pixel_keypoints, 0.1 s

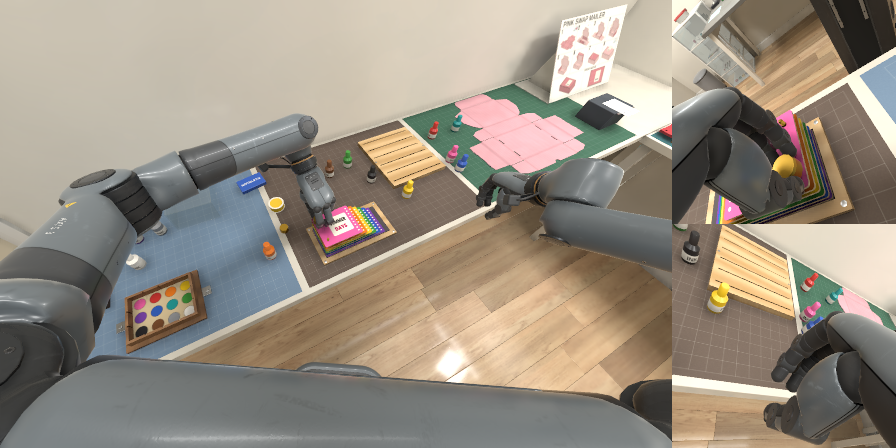R 366 -39 614, -1 56 83, -1 -83 56, 21, tips 17 28 123, 25 66 125, 6 66 124, -13 40 67. L -51 -16 684, 2 58 81, -59 -65 48, 18, tips 18 -30 123, 25 -66 124, 6 -65 124, -14 -43 56. Base. Head 4 56. Camera 640, 0 -56 -83

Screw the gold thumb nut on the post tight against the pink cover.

R679421500653487497646463503t500500500i500500500m500501500r500500500 L478443499481484495481495503t500490497i500504499m500504499r500501500 B500500500
